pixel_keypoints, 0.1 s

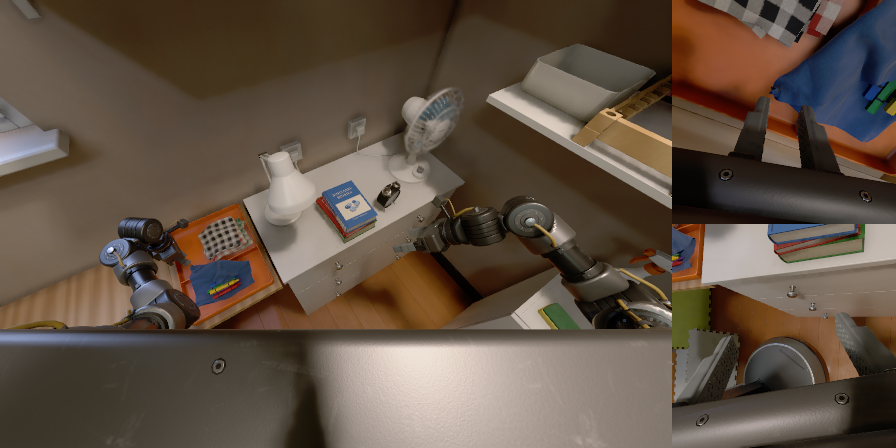R 209 48 671, -60 21 77, 65 -43 62, 90. L -545 125 806, 0 52 86, 67 64 -38, 27. Base. Head 0 58. Camera 845, 0 -53 -85

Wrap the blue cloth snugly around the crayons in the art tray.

R607512500 L330530485355560487347545488 B500500500
